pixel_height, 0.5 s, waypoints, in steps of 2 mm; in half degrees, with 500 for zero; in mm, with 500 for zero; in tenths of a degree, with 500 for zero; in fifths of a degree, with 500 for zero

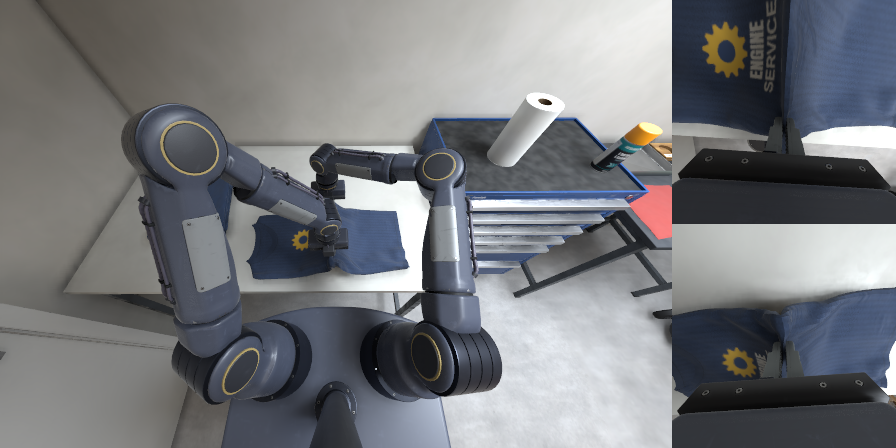R -21 660 490, 5 100 -4, 100 -5 3, 6. L -17 660 315, 4 100 7, 100 -5 2, 5. Base. Head 0 57. Camera 1588, 0 84 54, 100 0 0

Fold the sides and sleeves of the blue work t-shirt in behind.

R322200487500500505501 L321244487500501506497
